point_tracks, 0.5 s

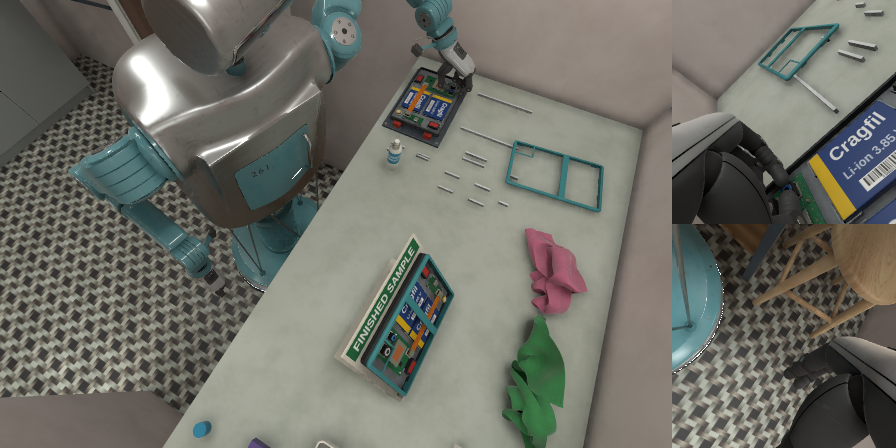R -400 164 999, -55 11 83, 58 76 29, 96, tips 15 -12 123, 21 106 124, 4 106 125. L 334 -380 929, 5 46 89, -88 -40 26, 2, tips 18 -34 106, 19 -57 108, 7 -45 63. Base. Camera 1544, -2 -44 -90
0: (215.9, 276.8, 0.900)
1: (193.0, 262.2, 0.982)
2: (219.2, 288.6, 1.016)
3: (0.015, -0.012, 0.123)
4: (0.021, 0.106, 0.124)
5: (0.004, 0.106, 0.125)
10: (463.1, 53.1, 0.823)
11: (447.0, 90.5, 0.932)
12: (454.4, 92.7, 0.926)
13: (0.018, -0.034, 0.106)
14: (0.019, -0.057, 0.108)
15: (0.007, -0.045, 0.063)
base: (0.000, 0.000, 0.000)

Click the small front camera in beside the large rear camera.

0: (216.0, 276.8, 0.900)
1: (193.0, 262.2, 0.982)
2: (219.3, 288.6, 1.016)
10: (463.0, 53.2, 0.823)
11: (446.2, 90.4, 0.933)
12: (455.2, 93.1, 0.926)
13: (0.018, -0.033, 0.106)
14: (0.018, -0.063, 0.108)
15: (0.007, -0.044, 0.069)
